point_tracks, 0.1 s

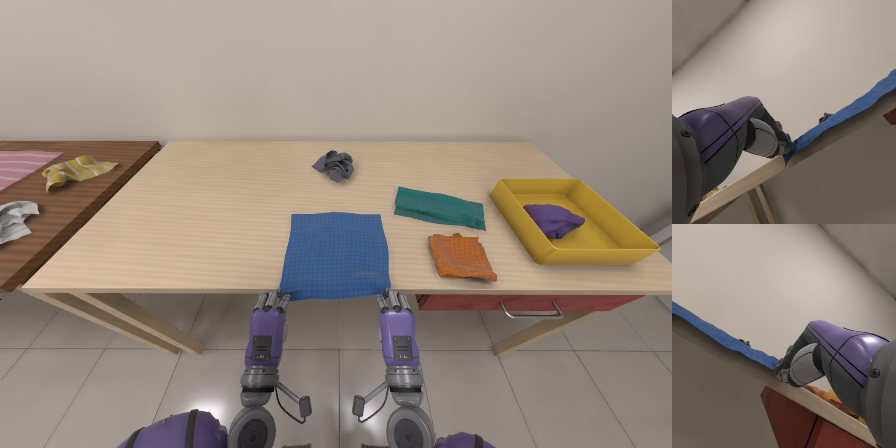R 104 167 504, 0 -32 95, 0 -95 -32, 0, tips 13 41 124, 21 48 125, 3 52 126, -13 50 122. L -117 167 503, 0 -32 95, 0 95 32, 0, tips 13 -46 124, 22 -47 125, 4 -51 126, -13 -50 122. Base. Head 0 48. Camera 1291, 0 -67 -74
0: (394.8, 341.1, 0.390)
1: (381.1, 300.9, 0.507)
2: (381.7, 293.4, 0.500)
3: (0.013, 0.041, 0.124)
4: (0.021, 0.048, 0.125)
5: (0.003, 0.052, 0.126)
6: (-0.013, 0.050, 0.122)
10: (267.3, 341.0, 0.389)
11: (283.1, 301.1, 0.506)
12: (282.4, 293.6, 0.500)
13: (0.013, -0.046, 0.124)
14: (0.022, -0.047, 0.125)
15: (0.004, -0.051, 0.126)
16: (-0.013, -0.050, 0.122)
base: (0.000, 0.000, 0.000)
head: (0.002, 0.837)

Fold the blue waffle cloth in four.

0: (394.6, 342.7, 0.391)
1: (381.1, 302.1, 0.508)
2: (381.8, 294.0, 0.500)
3: (0.015, 0.038, 0.124)
4: (0.021, 0.053, 0.125)
5: (0.004, 0.056, 0.125)
6: (-0.013, 0.055, 0.121)
10: (267.8, 342.9, 0.390)
11: (283.2, 302.2, 0.507)
12: (282.4, 294.3, 0.500)
13: (0.015, -0.039, 0.124)
14: (0.022, -0.054, 0.125)
15: (0.004, -0.055, 0.126)
16: (-0.013, -0.053, 0.122)
